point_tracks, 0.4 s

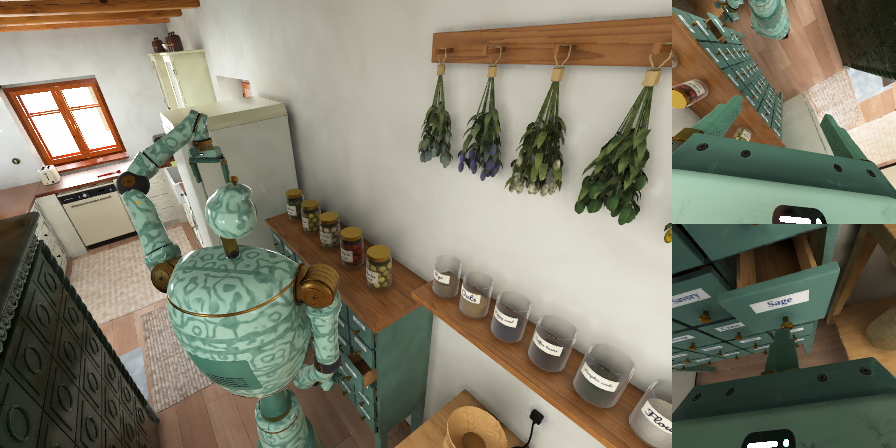R 16 675 1435, 69 30 66, 53 40 -75, 0. L -463 -168 1221, 8 86 50, -97 -4 22, 110. Camera 2260, -8 -86 -50
0: (319.0, 375.6, 1.357)
1: (337.3, 373.8, 1.443)
2: (339.8, 377.1, 1.428)
10: (202.9, 147.3, 1.161)
11: (196.8, 178.3, 1.235)
12: (227.6, 178.6, 1.207)

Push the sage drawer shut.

0: (323.3, 373.5, 1.362)
1: (341.3, 371.9, 1.449)
2: (343.8, 375.2, 1.434)
10: (202.8, 147.3, 1.161)
11: (196.8, 178.4, 1.236)
12: (227.5, 178.6, 1.207)
